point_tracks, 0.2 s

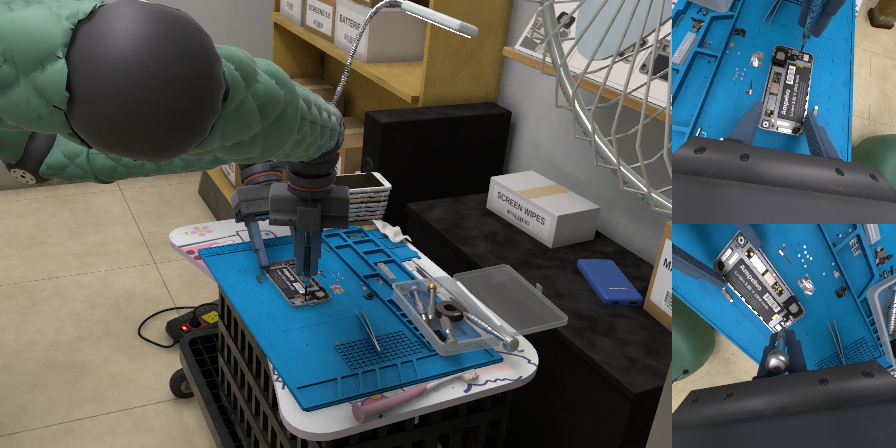R -42 61 1145, -5 90 43, 100 5 3, 10. L -87 53 1257, 25 94 -22, -89 14 -43, 57. Base. Camera 618, 6 -90 -43
0: (309.2, 189.2, 1.093)
1: (295.9, 264.0, 1.144)
2: (316.1, 264.9, 1.145)
10: (263.8, 186.7, 1.283)
11: (258.9, 260.0, 1.241)
12: (302.8, 252.5, 1.273)
base: (0.000, 0.000, 0.000)

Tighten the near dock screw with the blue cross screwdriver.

0: (309.8, 190.3, 1.093)
1: (299.1, 264.7, 1.146)
2: (312.8, 266.0, 1.145)
10: (263.6, 187.9, 1.284)
11: (258.8, 261.4, 1.241)
12: (302.7, 253.7, 1.274)
